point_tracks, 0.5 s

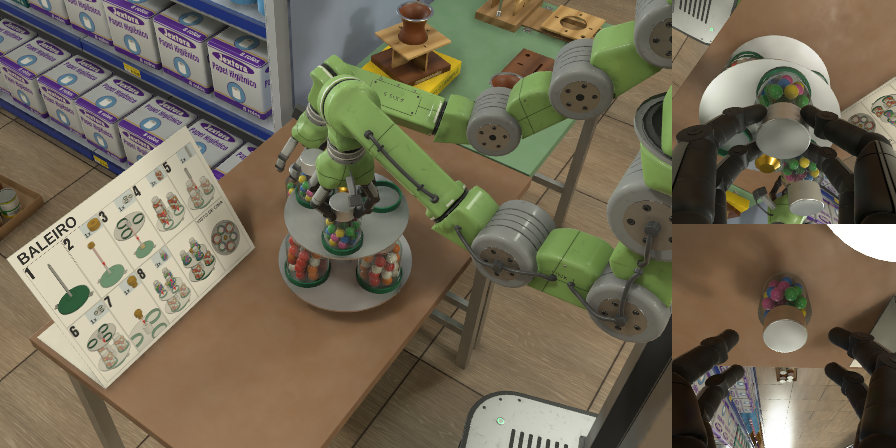R -76 -139 1587, -29 51 81, -52 62 -58, 78, tips 19 -47 146, 18 47 147, -18 47 146, -18 -47 146. L 12 -33 1283, -3 55 83, -99 12 -11, 28, tips 19 21 146, 18 -23 146, -18 -23 146, -18 22 146. Base. Camera 1197, 0 -68 -73
0: (314.8, 123.3, 1.490)
1: (312.1, 145.0, 1.616)
2: (286.8, 171.3, 1.558)
3: (0.019, -0.047, 0.146)
4: (0.018, 0.047, 0.147)
5: (-0.018, 0.047, 0.146)
6: (-0.018, -0.047, 0.146)
10: (344.4, 161.2, 1.183)
11: (328.0, 205.7, 1.280)
12: (355.4, 202.6, 1.286)
13: (0.019, 0.021, 0.146)
14: (0.018, -0.023, 0.146)
15: (-0.018, -0.023, 0.146)
16: (-0.018, 0.022, 0.146)
base: (0.000, 0.000, 0.000)

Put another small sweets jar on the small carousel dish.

0: (314.7, 136.6, 1.514)
1: (307.4, 161.9, 1.628)
2: (292.1, 178.1, 1.593)
3: (0.018, -0.026, 0.146)
4: (0.018, 0.027, 0.147)
5: (-0.018, 0.027, 0.147)
6: (-0.018, -0.026, 0.146)
10: (344.1, 161.5, 1.183)
11: (326.3, 206.3, 1.281)
12: (357.0, 202.7, 1.286)
13: (0.019, 0.025, 0.146)
14: (0.018, -0.026, 0.146)
15: (-0.018, -0.026, 0.146)
16: (-0.018, 0.024, 0.146)
